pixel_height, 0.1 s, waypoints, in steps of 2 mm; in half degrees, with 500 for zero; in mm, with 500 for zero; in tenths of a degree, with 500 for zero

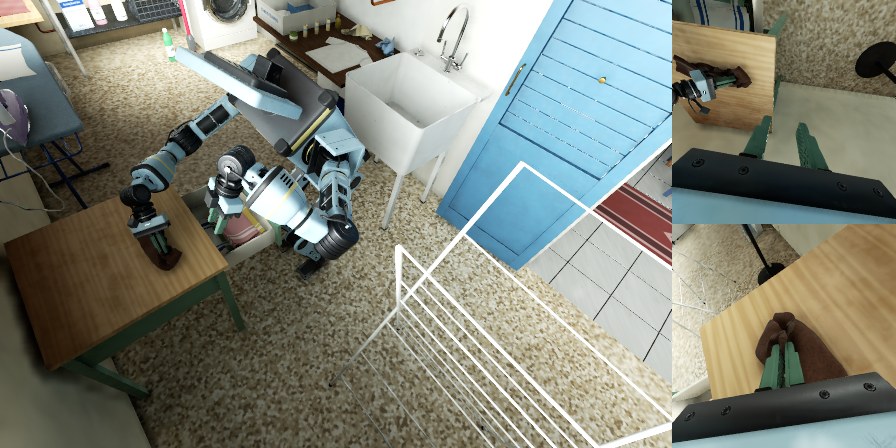R -509 1060 610, 36 75 -56, -91 15 -38, 5. L -254 763 530, -36 90 -24, 55 0 -83, 36. Base. Camera 1806, 8 81 59, 100 -10 0

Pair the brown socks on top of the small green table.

R163250368500500501495 L215223522500501501501 B500500500
